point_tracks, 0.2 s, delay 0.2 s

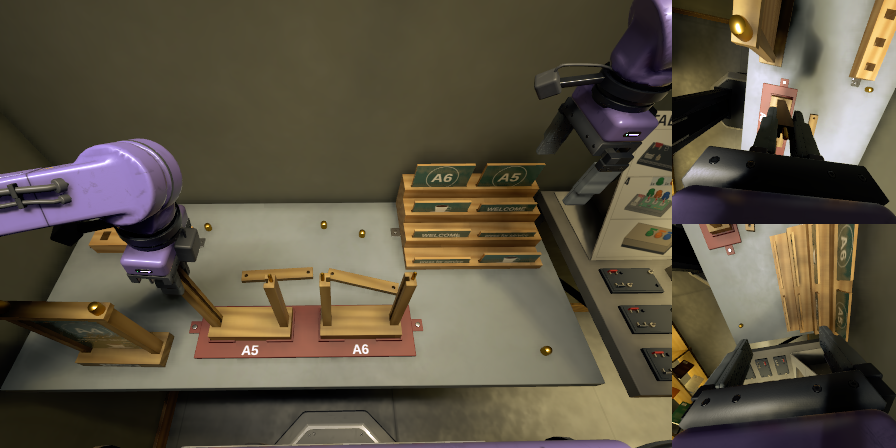R 339 -80 492, 0 58 82, -1 -82 58, 94. L -243 83 497, -16 61 78, -1 -79 62, 22. Head -1 54. Camera 656, 0 -58 -81
0: (617.4, 98.6, 0.394)
1: (578.0, 199.1, 0.459)
2: (546.7, 144.0, 0.525)
10: (153.6, 230.8, 0.404)
11: (178.5, 265.7, 0.510)
12: (170.6, 290.2, 0.485)
head: (-0.016, 0.951)

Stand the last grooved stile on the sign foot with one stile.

0: (617.8, 98.7, 0.395)
1: (578.3, 199.1, 0.459)
2: (547.0, 144.0, 0.525)
10: (162.5, 236.2, 0.404)
11: (180.9, 275.0, 0.503)
12: (177.3, 287.1, 0.491)
